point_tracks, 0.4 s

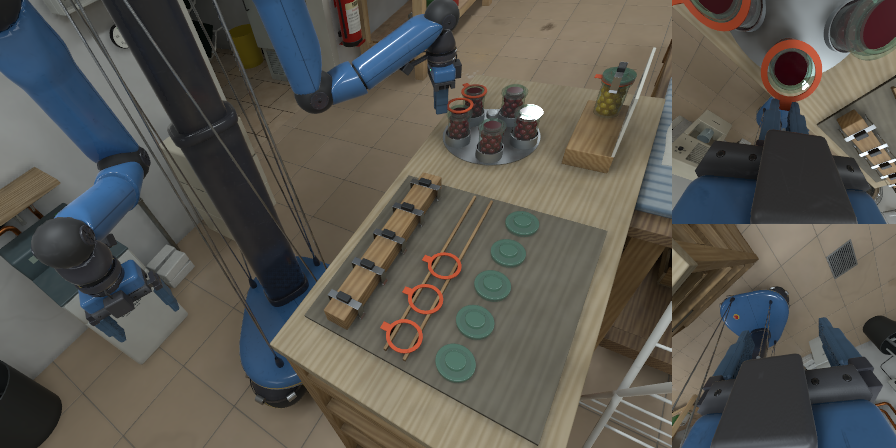R -354 175 735, 19 66 73, -84 49 -23, 94. L 273 -306 1025, 18 66 73, 3 74 -67, 15. Base. Camera 719, -19 -66 -73
0: (106.3, 281.0, 0.647)
1: (173.9, 300.3, 0.748)
2: (115.8, 333.5, 0.721)
10: (440.1, 61.3, 0.938)
11: (441.0, 109.1, 1.014)
12: (438.3, 101.9, 1.037)
base: (0.000, 0.000, 0.000)

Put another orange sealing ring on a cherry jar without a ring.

0: (106.4, 280.8, 0.647)
1: (174.0, 300.2, 0.748)
2: (115.9, 333.4, 0.721)
10: (440.1, 66.9, 0.948)
11: (440.4, 112.2, 1.029)
12: (438.9, 108.1, 1.043)
